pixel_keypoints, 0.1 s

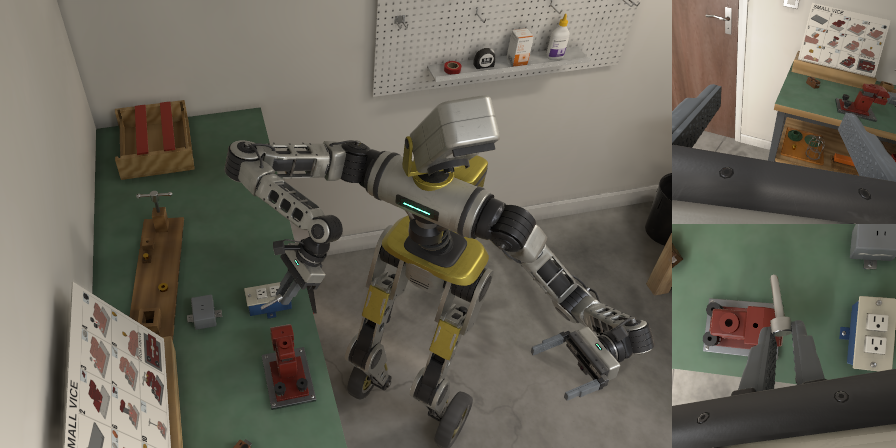R -124 171 1653, -48 76 43, -50 -64 58, 16. L 454 308 1446, -93 31 -21, -37 -63 68, 110. Base. Camera 1497, 0 -70 -71

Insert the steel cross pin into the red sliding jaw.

R488569498462628495459619491 L763688500 B500500500
